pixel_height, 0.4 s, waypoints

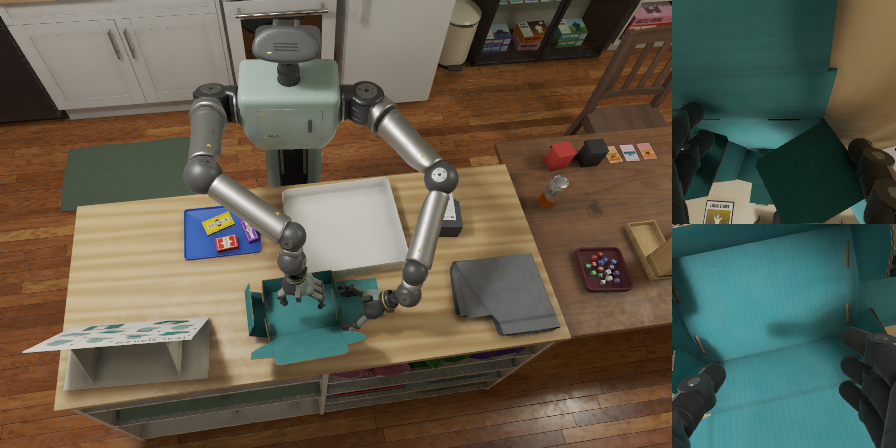R -37 1452 560, 11 99 -9, 99 -11 8, 89, tips 0 -55 146, 23 51 147, 0 51 147, -23 51 147. L 98 1548 559, -76 65 -1, 0 -2 -100, 105, tips 0 61 149, 23 -67 148, 0 -62 149, -23 -77 143. Base. Camera 1584, 4 87 49, 100 -4 0

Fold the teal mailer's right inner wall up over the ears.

R301299131500500501504t500498499i500504499m500503499r500503499 L344311034499500500475t500483499i500514501m500509500r500510505 B500500500
